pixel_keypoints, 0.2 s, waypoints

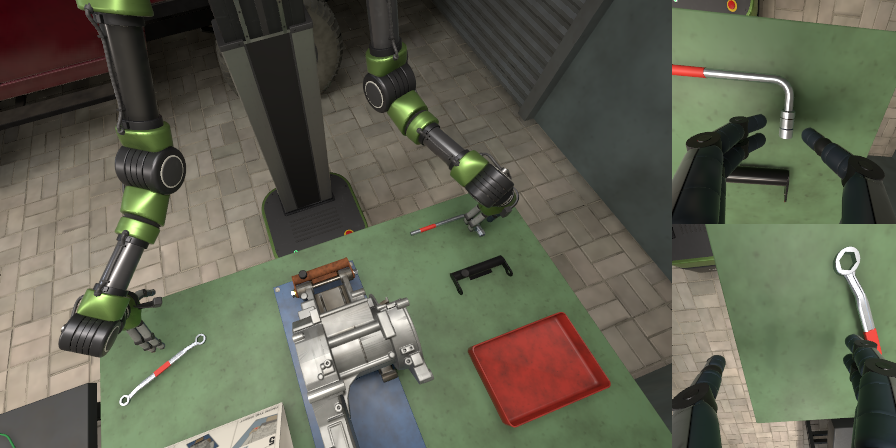R -479 248 850, 5 44 90, 33 84 -43, 126, tips 0 -75 146, 12 74 147, -12 74 147. L 413 -7 920, 5 44 90, 94 -31 10, 38, tips 0 28 145, 12 -27 147, -12 -27 147. Base. Camera 1682, -5 -44 -90

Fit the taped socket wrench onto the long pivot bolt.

R289626500315601500320681500 L660464504t500500500i500500500m500500500 B500500500
